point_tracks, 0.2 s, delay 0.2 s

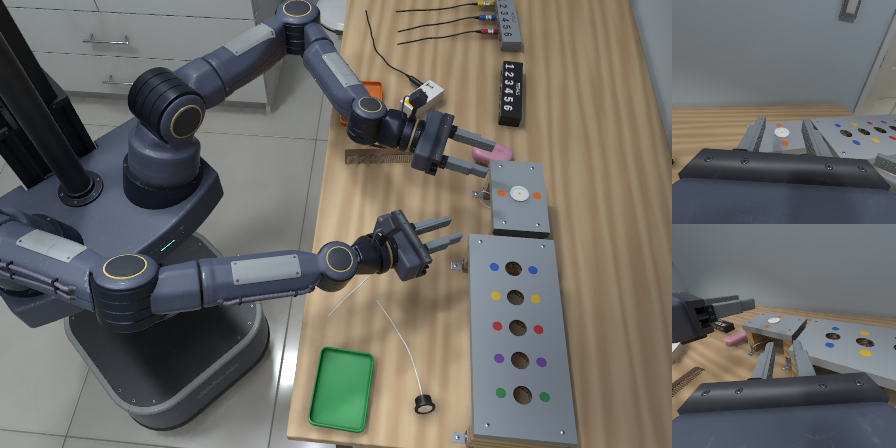R 197 11 1010, 90 -26 35, 42 76 -49, 26. L 266 -118 1040, 94 32 -10, -33 80 -50, 52. Camera 992, -2 -54 -84
0: (388.4, 248.3, 0.967)
1: (441.3, 219.2, 1.021)
2: (454.8, 239.5, 0.998)
10: (419.2, 136.9, 1.053)
11: (479.1, 172.5, 1.023)
12: (487.1, 142.5, 1.058)

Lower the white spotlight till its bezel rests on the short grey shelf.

done
